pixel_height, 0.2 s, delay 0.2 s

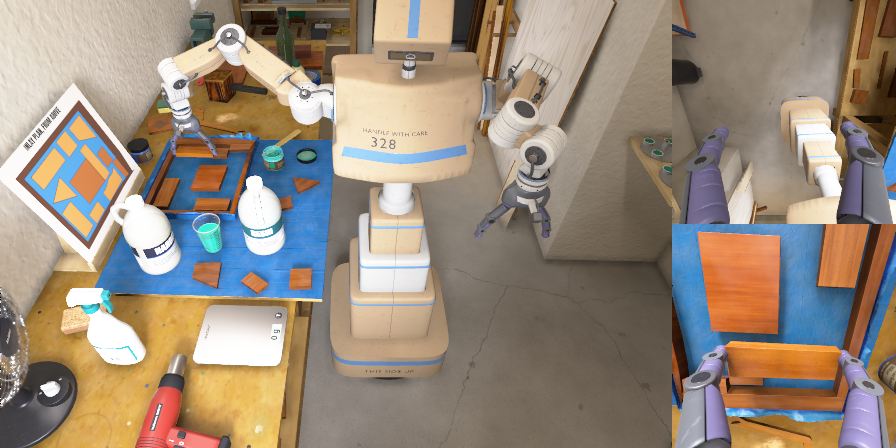R -516 975 1297, 0 100 -1, -100 0 5, 125, tips 0 -73 147, 0 69 147. L 373 772 705, 0 100 0, -100 0 2, 126, tips 0 75 146, 0 -74 147. Base. Camera 1056, -2 72 69, 100 3 0

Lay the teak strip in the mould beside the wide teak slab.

R193150082500500500485t500518505i500474504 L511232284 B496530501
